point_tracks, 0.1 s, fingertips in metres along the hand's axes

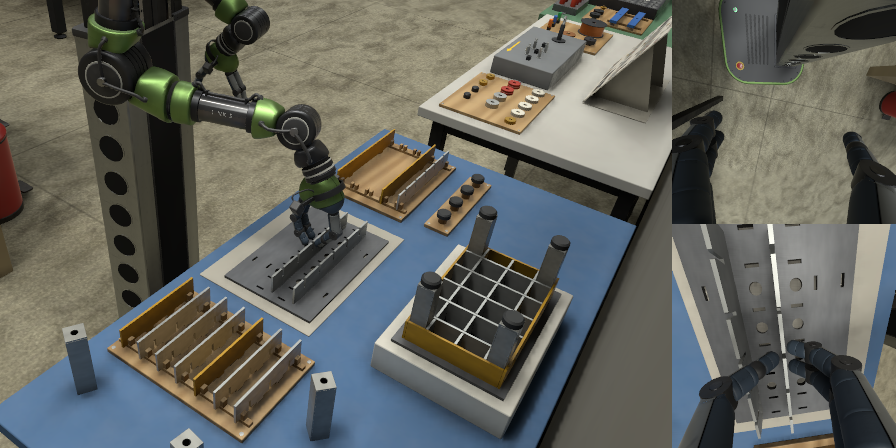R -45 28 1241, -16 76 62, -83 -45 34, 8, tips 0 -14 144, 12 11 146, -12 12 146. L -309 -331 1642, -19 76 62, -89 -40 22, 126, tips 0 75 145, 12 -74 147, -12 -74 147. Base. Camera 822, 9 -80 -60
0: (321.7, 188.9, 1.166)
1: (318.4, 240.4, 1.236)
2: (306.8, 233.8, 1.245)
3 thumb: (0.000, -0.014, 0.144)
4 index: (0.012, 0.011, 0.146)
5 middle: (-0.012, 0.012, 0.146)
10: (221.0, 54.7, 1.568)
11: (194.1, 87.3, 1.658)
12: (241.4, 107.0, 1.626)
13 thumb: (0.000, 0.075, 0.145)
14 index: (0.012, -0.074, 0.147)
15 middle: (-0.012, -0.074, 0.147)
base: (0.000, 0.000, 0.000)

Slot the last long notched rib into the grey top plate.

0: (331.4, 168.3, 1.159)
1: (328.7, 222.0, 1.228)
2: (314.5, 214.2, 1.239)
3 thumb: (0.000, -0.016, 0.145)
4 index: (0.012, 0.015, 0.147)
5 middle: (-0.012, 0.015, 0.146)
10: (220.9, 54.6, 1.568)
11: (194.0, 87.3, 1.658)
12: (241.3, 107.0, 1.626)
